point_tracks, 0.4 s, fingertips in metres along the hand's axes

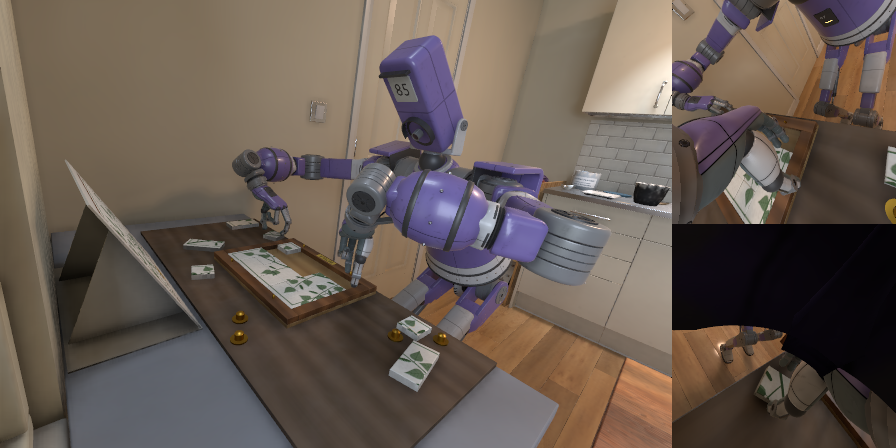R -200 14 1029, -11 95 30, 91 21 -34, 56, tips 15 11 124, 24 82 125, 6 83 125, -10 40 66. L 37 106 679, -17 96 23, 4 24 -97, 54, tips 15 -12 125, 24 -81 126, 7 -81 126, -10 -40 66. Base. Camera 383, 11 -95 -30
0: (275.3, 191.1, 0.993)
1: (263.5, 224.7, 1.042)
2: (283.3, 229.9, 1.016)
3 thumb: (0.015, 0.011, 0.124)
4 index: (0.024, 0.082, 0.125)
5 middle: (0.006, 0.083, 0.125)
6 ring: (-0.010, 0.040, 0.066)
10: (363.1, 218.6, 0.651)
11: (354.1, 279.6, 0.643)
12: (350.9, 266.1, 0.714)
13 thumb: (0.015, -0.012, 0.125)
14 index: (0.024, -0.081, 0.126)
15 middle: (0.007, -0.081, 0.126)
16 ring: (-0.010, -0.040, 0.066)
base: (0.000, 0.000, 0.000)

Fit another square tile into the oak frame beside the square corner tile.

0: (275.4, 191.1, 0.993)
1: (263.5, 224.6, 1.042)
2: (283.4, 229.8, 1.016)
6 ring: (-0.010, 0.040, 0.065)
10: (411.1, 237.1, 0.600)
11: (412.7, 302.9, 0.603)
12: (387.7, 285.1, 0.663)
13 thumb: (0.015, -0.013, 0.125)
14 index: (0.024, -0.081, 0.125)
16 ring: (-0.010, -0.041, 0.066)
